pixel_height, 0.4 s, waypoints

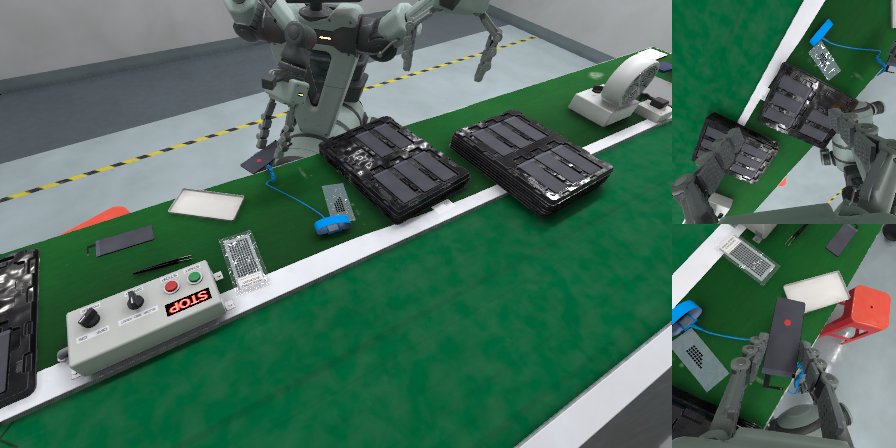R -143 510 686, -31 87 -38, -77 0 63, 47. L 202 299 629, 0 100 0, -96 0 28, 116. Camera 631, 2 76 66, 100 -2 0

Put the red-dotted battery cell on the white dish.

R239157117500555501491 L441073333
